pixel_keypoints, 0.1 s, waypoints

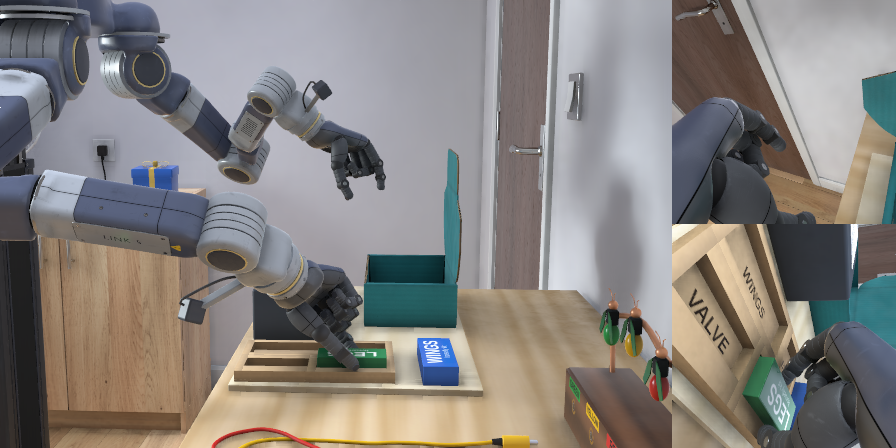R 17 157 979, 64 76 10, 4 -17 99, 25, tips 15 18 124, 15 72 125, 7 45 63, -10 43 56, -22 42 51. L 51 -66 1441, 32 95 -3, -77 24 -59, 40, tips 15 -9 125, 15 -84 125, 6 -44 75, -10 -40 66, -22 -39 60. Base. Camera 347, 0 -99 -16

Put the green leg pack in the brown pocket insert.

R450572499512694493513672505t502490500i501514500m500499504r500499504l501498502 L506351500515450501538440499t500500499i500500500m500500500l500500500 B500500500
